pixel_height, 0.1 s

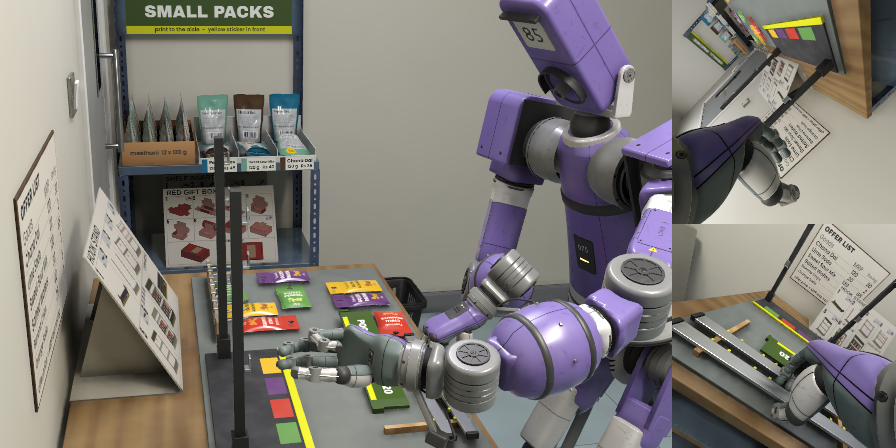R 198 724 1355, -13 99 -2, -97 -14 -20, 25, tips 15 27 124, 24 67 125, 6 67 126, -10 40 66. L -43 505 967, -93 -11 -34, 35 -11 -93, 40, tips 15 -19 125, 24 -74 125, 7 -74 125, -10 -40 66. Base. Camera 757, 1 31 95, 100 -2 0

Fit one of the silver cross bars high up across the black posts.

R441376030500500500501t500500500i500499500m500500500r500500500 L293364252500500500501t499500500i500500500m500500500r500500500 B500500500
